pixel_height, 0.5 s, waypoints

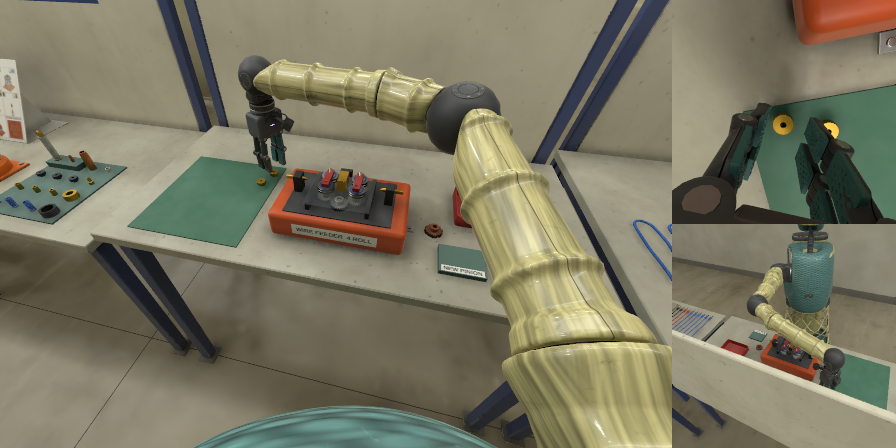R -187 472 753, 0 100 0, -65 0 -76, 39. Base. Head -7 44. Camera 531, 0 70 72, 100 0 0

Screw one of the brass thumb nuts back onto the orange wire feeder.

R272167031500500500499 B500500500
